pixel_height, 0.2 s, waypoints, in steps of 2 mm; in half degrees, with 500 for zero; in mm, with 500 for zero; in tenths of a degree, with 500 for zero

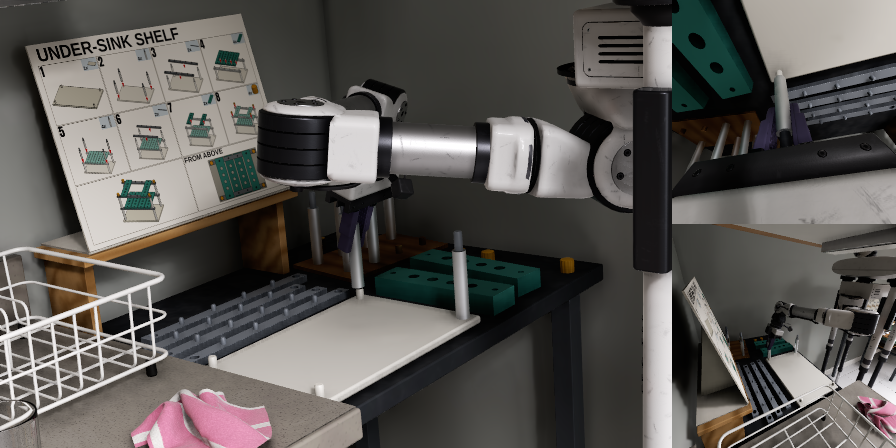R -15 441 1587, -26 94 23, -66 0 -75, 18. Base. Camera 1406, -2 25 97, 100 9 0

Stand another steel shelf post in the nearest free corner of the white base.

R351243480500500500482
